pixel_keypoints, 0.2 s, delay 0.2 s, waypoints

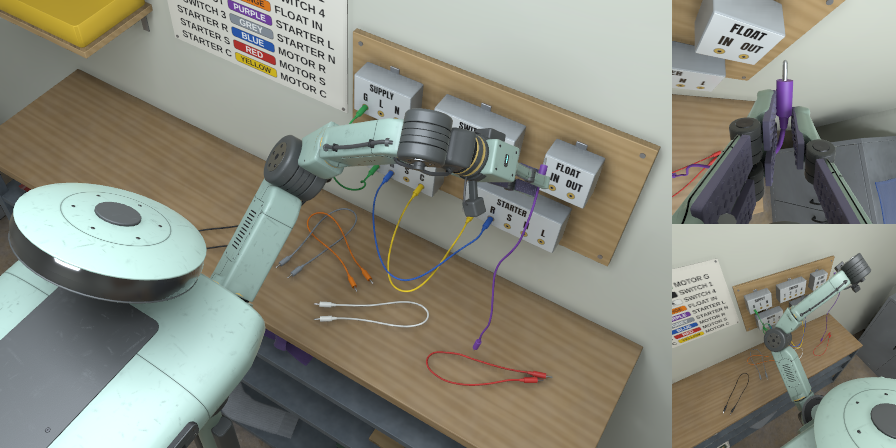R 313 -68 1195, 77 21 60, 60 4 -80, 11. Base. Camera 1410, -1 -64 -77

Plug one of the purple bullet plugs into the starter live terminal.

R646405500691434496701434504 B500500500
